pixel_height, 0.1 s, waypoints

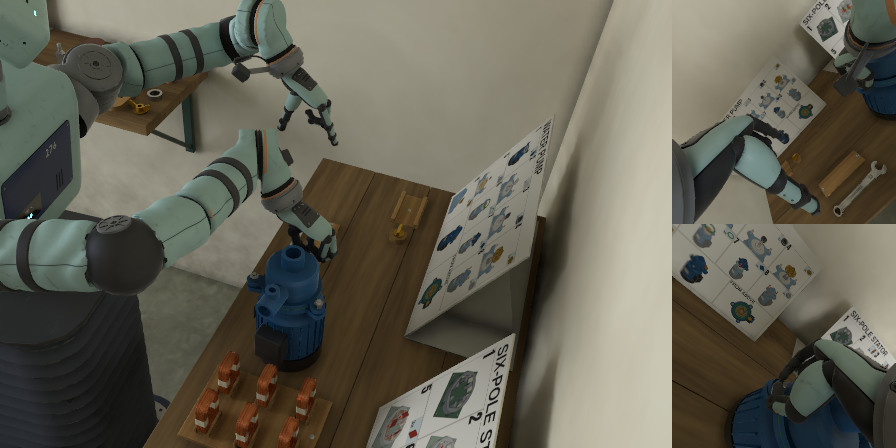R 21 776 778, 0 100 0, 88 0 -48, 3, tips 16 27 91, 15 47 93, 5 38 52. L 3 670 978, 0 100 0, -93 0 36, 60, tips 13 11 103, 12 -89 104, 5 -36 62. Base. Camera 938, 5 67 74, 100 -8 0

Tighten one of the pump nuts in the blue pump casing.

R311258162500498500507t498495500i500504500m500500501 L307132268500500500499t499500500i500500500m500499500 B500500500
